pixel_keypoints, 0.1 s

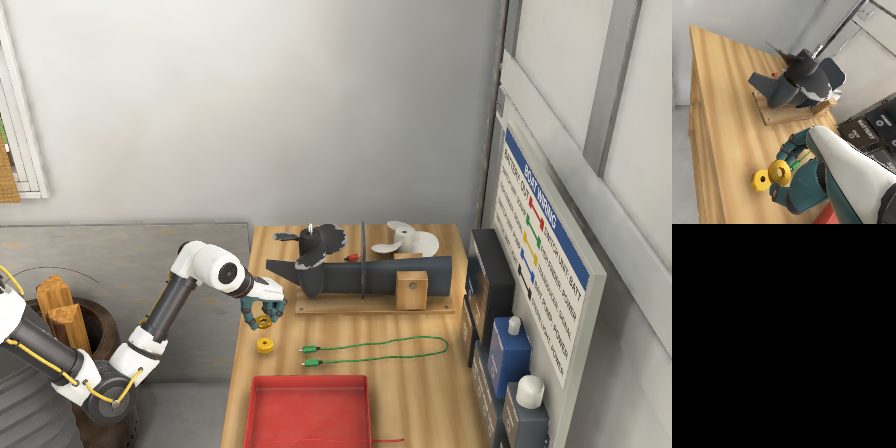R -158 206 1496, 0 85 53, 76 -35 55, 31, tips 15 24 124, 24 70 125, 7 70 125, -10 43 56, -22 41 51. Base. Camera 1872, -1 -85 -53

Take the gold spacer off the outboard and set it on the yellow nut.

R424584507421655509434644504t501517496i499492498m500492497r500500500l500500501 B500500500
